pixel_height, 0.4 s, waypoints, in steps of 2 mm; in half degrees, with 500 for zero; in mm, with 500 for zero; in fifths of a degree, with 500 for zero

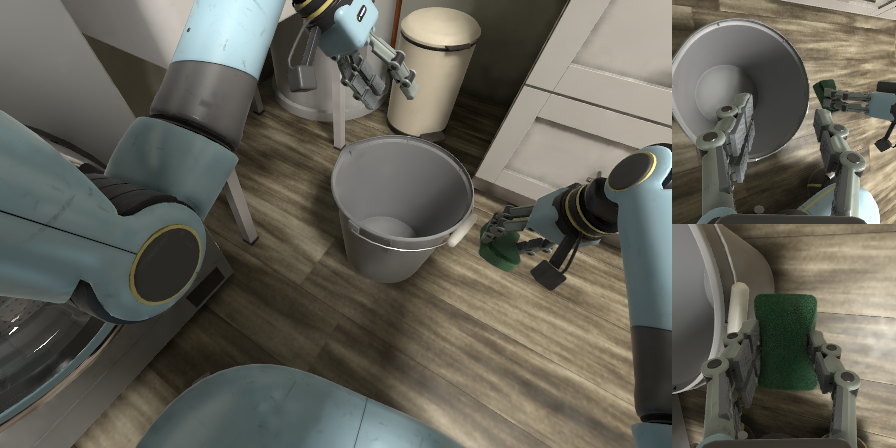R 287 430 267, -13 94 32, 84 28 -47, 42. L 81 245 404, 62 78 7, 65 -46 -61, 55. Head 21 55. Camera 699, 0 82 57, 100 0 0

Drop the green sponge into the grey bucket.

R477189162496499528498 L391092227
